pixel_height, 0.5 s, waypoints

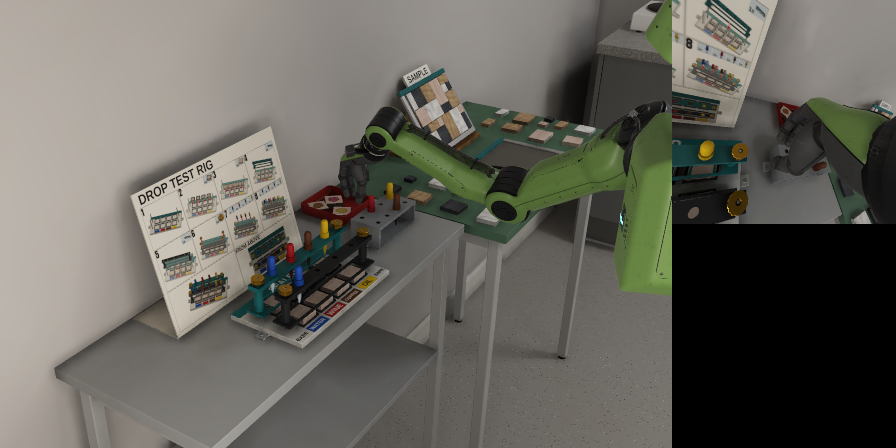R 38 828 1685, -1 100 1, -44 -1 90, 23, tips 14 28 124, 23 66 125, 6 66 125, -10 40 66. Base. Camera 972, 0 47 88, 100 0 0

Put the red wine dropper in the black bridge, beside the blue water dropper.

R352195141500500499501i500500500m500500499r500500500 B542498439
